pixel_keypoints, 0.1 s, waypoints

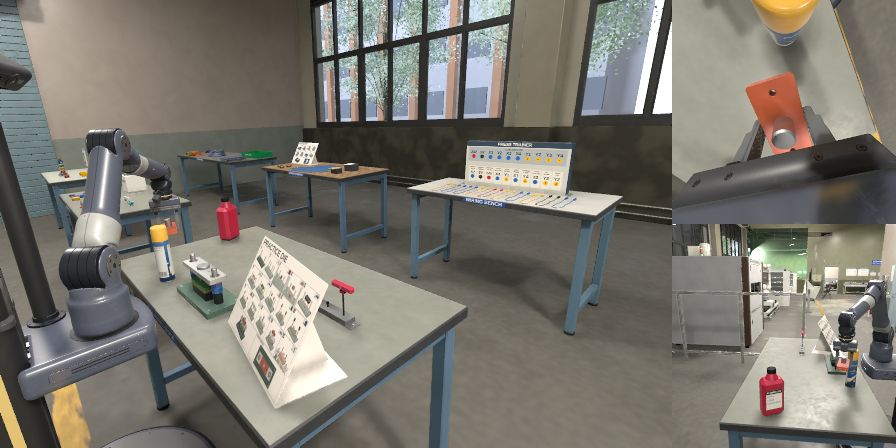R -680 14 1462, 4 96 29, -90 16 -42, 54. Base. Camera 580, -4 -96 -29

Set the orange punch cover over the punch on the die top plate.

R345461465358503465341507467 B500500500
